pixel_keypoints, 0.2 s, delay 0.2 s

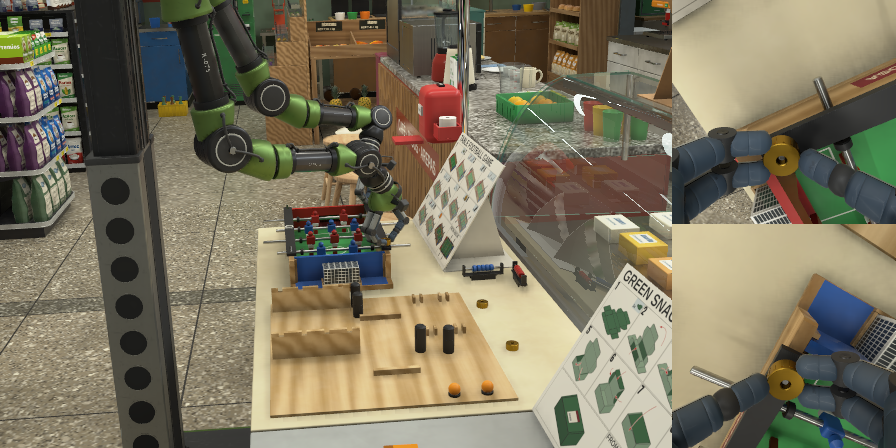R 122 47 2021, 3 95 31, -79 21 -57, 18, tips 0 -18 129, 12 17 131, -12 16 131. L 92 -62 2361, 4 95 30, -44 29 -85, 18, tips 0 18 129, 12 -17 131, -12 -16 131. Base. Camera 1559, -4 -95 -31

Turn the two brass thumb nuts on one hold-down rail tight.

R547457500552522504544531496t500498500i500503500m500503500 L530406500531470497531463502t500503500i500498500m500497500 B500500500
